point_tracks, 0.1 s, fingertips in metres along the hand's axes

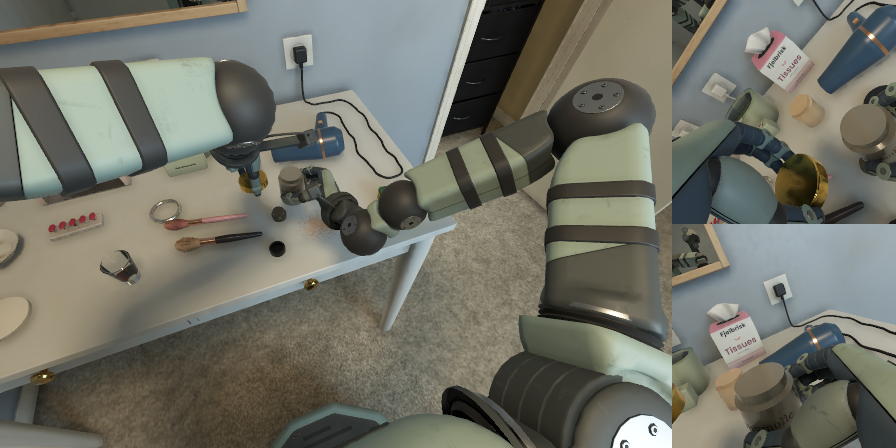R -82 -74 593, -87 -3 49, 35 -74 57, 42, tips 13 11 105, 18 65 105, 4 66 105, -11 64 102. L -145 -76 523, -1 60 80, 47 71 -53, 38, tips 13 -11 105, 20 -62 105, 5 -62 105, -9 -36 47. Camera 542, 0 -61 -80
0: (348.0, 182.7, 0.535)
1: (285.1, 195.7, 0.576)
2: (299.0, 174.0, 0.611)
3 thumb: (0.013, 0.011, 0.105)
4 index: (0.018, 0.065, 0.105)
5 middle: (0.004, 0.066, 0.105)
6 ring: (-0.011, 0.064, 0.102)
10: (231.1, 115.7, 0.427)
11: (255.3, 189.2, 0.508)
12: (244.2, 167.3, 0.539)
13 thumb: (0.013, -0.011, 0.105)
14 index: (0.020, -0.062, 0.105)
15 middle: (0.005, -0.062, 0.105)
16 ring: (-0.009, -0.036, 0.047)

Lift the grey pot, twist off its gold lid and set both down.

0: (361.1, 186.3, 0.539)
1: (301.6, 190.5, 0.593)
2: (313.9, 175.5, 0.618)
3 thumb: (0.012, 0.030, 0.101)
4 index: (0.017, 0.055, 0.104)
5 middle: (0.004, 0.059, 0.103)
6 ring: (-0.010, 0.061, 0.102)
10: (209.1, 138.2, 0.421)
11: (235.1, 206.2, 0.504)
12: (229.5, 188.4, 0.528)
13 thumb: (0.015, -0.031, 0.102)
14 index: (0.019, -0.052, 0.103)
15 middle: (0.005, -0.054, 0.103)
